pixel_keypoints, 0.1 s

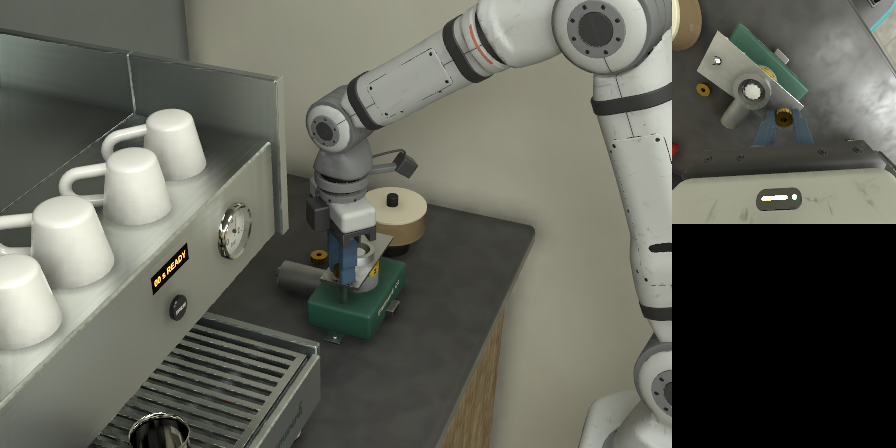R 8 60 1318, 1 84 54, 40 49 -77, 23. Base. Camera 864, 0 -84 -54

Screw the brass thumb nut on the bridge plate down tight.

R506452500508554498506576501 B500500500
